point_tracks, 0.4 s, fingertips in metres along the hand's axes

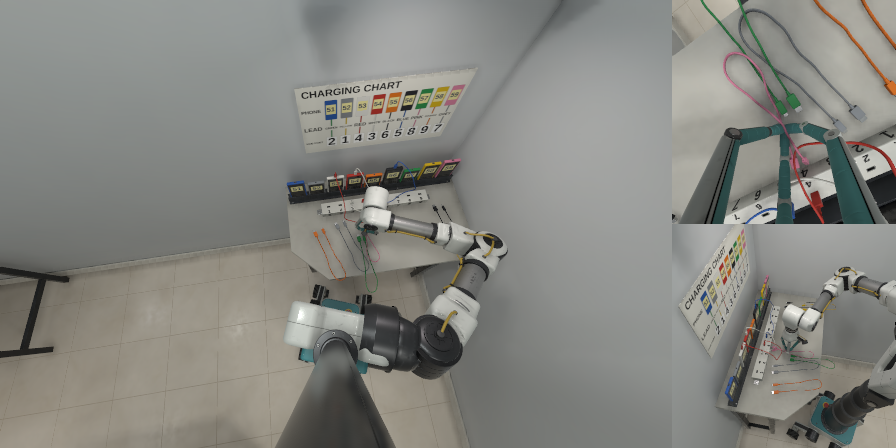R 134 25 1106, 0 36 93, -63 -73 28, 0, tips 0 -4 200, 4 4 201, -4 4 200. Base. Camera 1080, 0 -36 -93
0: (368.6, 218.5, 0.995)
1: (366.7, 230.4, 1.104)
2: (363.7, 227.0, 1.109)
3 thumb: (0.000, -0.004, 0.200)
4 index: (0.004, 0.004, 0.201)
5 middle: (-0.004, 0.004, 0.200)
base: (0.000, 0.000, 0.000)

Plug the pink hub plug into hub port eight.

0: (374.5, 223.2, 0.951)
1: (373.0, 236.3, 1.058)
2: (367.7, 230.4, 1.067)
3 thumb: (0.000, 0.011, 0.195)
4 index: (-0.013, -0.008, 0.193)
5 middle: (0.012, -0.007, 0.193)
